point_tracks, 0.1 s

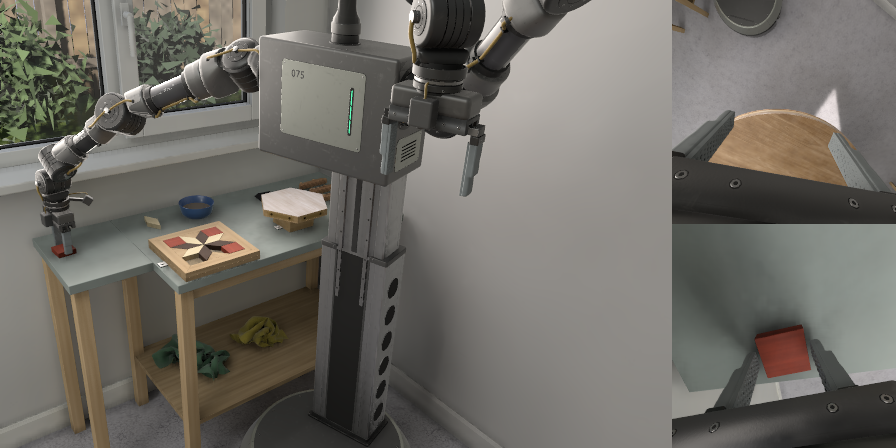R -806 63 1759, -6 90 43, 70 35 -62, 60. L 124 -68 826, -6 90 43, 83 28 -47, 110. Base. Camera 892, 6 -90 -43
0: (56.7, 207.4, 1.707)
1: (56.8, 239.4, 1.784)
2: (67.9, 249.5, 1.734)
10: (436.2, 88.0, 0.774)
11: (468.6, 186.2, 0.795)
12: (383.7, 163.2, 0.857)
base: (0.000, 0.000, 0.000)

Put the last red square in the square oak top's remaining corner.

0: (56.7, 207.3, 1.707)
1: (59.0, 241.4, 1.773)
2: (65.5, 247.2, 1.744)
10: (436.4, 88.0, 0.774)
11: (468.8, 186.2, 0.795)
12: (383.8, 163.2, 0.857)
